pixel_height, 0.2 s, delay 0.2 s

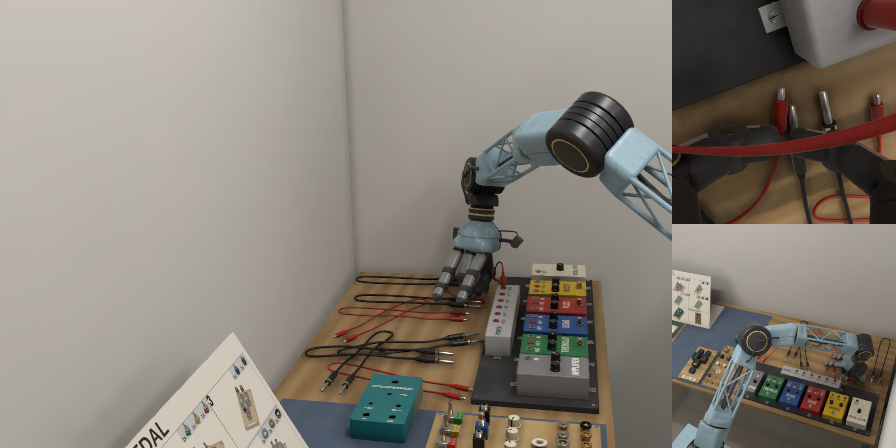R 282 706 1849, -12 98 -16, -58 -20 -79, 3, tips 0 -14 157, 30 124 157, 0 12 160, -30 122 160. Base. Camera 722, -1 27 96, 100 5 0

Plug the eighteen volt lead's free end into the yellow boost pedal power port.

R473295015500500500502t500500500i500501499m500501500r500504496
